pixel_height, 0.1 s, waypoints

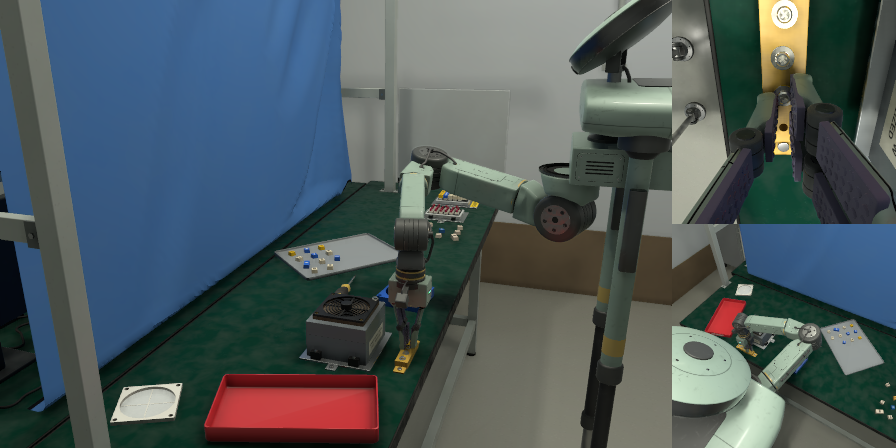R 150 678 1229, 0 100 0, -94 0 35, 7. Base. Camera 712, -1 31 95, 100 2 0

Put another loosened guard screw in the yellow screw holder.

R408338035500500500504 B500500500
